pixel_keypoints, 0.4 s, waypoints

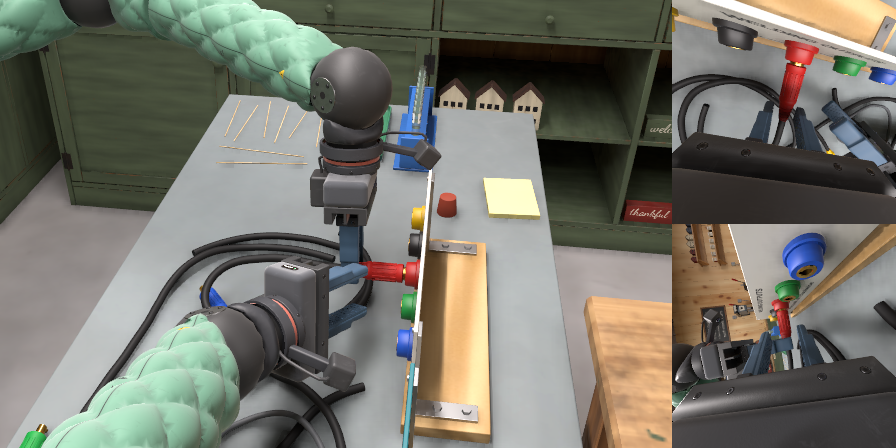R 19 74 853, 61 -21 77, -2 96 27, 36. L 19 49 916, 1 93 37, -15 37 -92, 29. Camera 625, 0 -84 -55

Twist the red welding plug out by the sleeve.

R443653508518563503516633507 L514416500
